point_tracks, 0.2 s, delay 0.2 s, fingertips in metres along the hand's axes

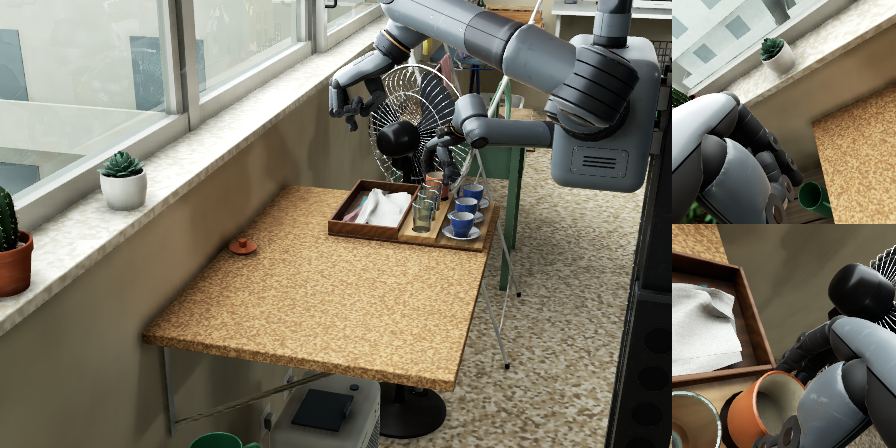R 266 -126 2129, 1 92 38, -49 -33 81, 54, tips 17 11 123, 27 81 125, 6 82 125, -13 42 57. L 30 -171 1398, -1 92 39, 100 1 -2, 0, tips 23 -44 81, 23 -47 124, 6 -44 75, -13 -40 67. Base. Camera 794, 0 -92 -39
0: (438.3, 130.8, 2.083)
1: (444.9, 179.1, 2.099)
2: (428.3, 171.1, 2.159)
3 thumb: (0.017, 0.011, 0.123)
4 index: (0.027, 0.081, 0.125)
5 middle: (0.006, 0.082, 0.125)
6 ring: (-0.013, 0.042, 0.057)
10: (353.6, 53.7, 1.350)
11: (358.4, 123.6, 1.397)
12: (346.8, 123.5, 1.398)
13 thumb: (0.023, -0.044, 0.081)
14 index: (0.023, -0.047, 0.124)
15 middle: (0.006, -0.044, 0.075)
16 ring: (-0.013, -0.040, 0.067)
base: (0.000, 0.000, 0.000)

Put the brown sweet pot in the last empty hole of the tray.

0: (438.2, 133.9, 2.084)
1: (442.5, 181.3, 2.106)
2: (429.5, 174.8, 2.154)
3 thumb: (0.018, 0.027, 0.122)
4 index: (0.026, 0.072, 0.124)
5 middle: (0.006, 0.073, 0.122)
10: (353.6, 53.8, 1.350)
11: (358.4, 123.7, 1.397)
12: (346.7, 123.5, 1.398)
14 index: (0.024, -0.047, 0.124)
15 middle: (0.006, -0.044, 0.076)
16 ring: (-0.013, -0.040, 0.068)
